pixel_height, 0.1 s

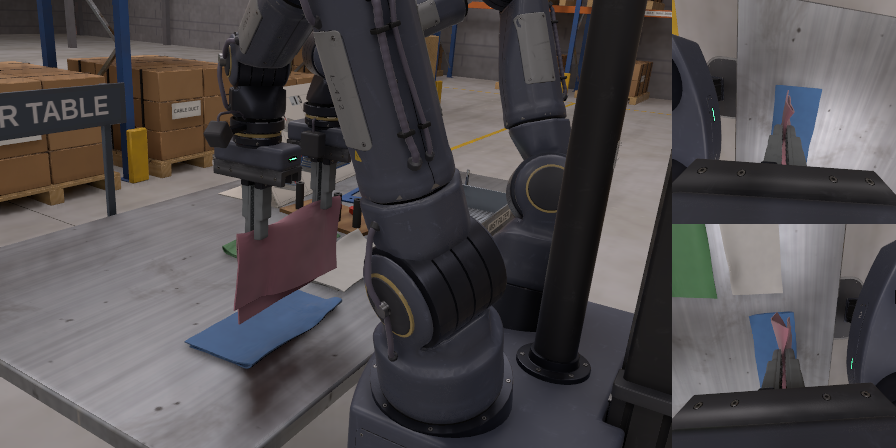R -7 294 957, 0 100 0, 86 0 -51, 4. L -93 295 811, 0 100 -1, -86 0 51, 5. Base. Camera 491, 2 33 94, 100 -5 0

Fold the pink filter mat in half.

R314202189500500500496 L248231188500500500495 B500500500
